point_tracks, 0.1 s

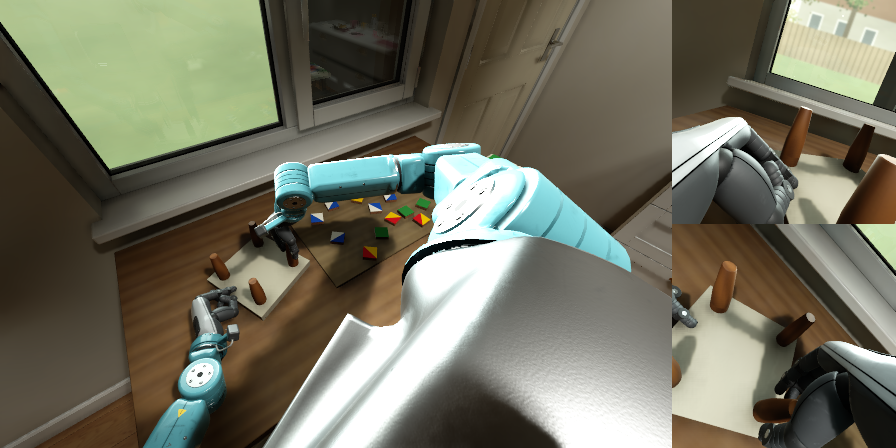R -115 65 657, 19 82 54, -60 -34 73, 35, tips 15 22 124, 21 72 125, 4 72 125. L -248 161 638, 33 -29 90, 89 43 -18, 0, tips 21 -44 80, 17 -50 125, 6 -43 74. Base. Head -57 47. Camera 1384, 0 -69 -73
0: (273.1, 207.7, 0.592)
1: (293.7, 253.9, 0.637)
2: (283.2, 244.8, 0.676)
3: (0.015, 0.022, 0.124)
4: (0.021, 0.072, 0.125)
5: (0.004, 0.072, 0.125)
10: (191.1, 321.3, 0.530)
11: (235.2, 292.2, 0.636)
12: (228.4, 288.3, 0.640)
13: (0.021, -0.044, 0.080)
14: (0.017, -0.050, 0.125)
15: (0.006, -0.043, 0.074)
base: (0.000, 0.000, 0.000)
head: (-1.003, 0.813)

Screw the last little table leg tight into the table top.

0: (267.4, 212.0, 0.584)
1: (297.4, 250.4, 0.645)
2: (279.4, 247.8, 0.671)
10: (190.4, 324.6, 0.534)
11: (234.0, 295.9, 0.641)
12: (227.3, 292.1, 0.645)
13: (0.022, -0.045, 0.081)
14: (0.014, -0.060, 0.126)
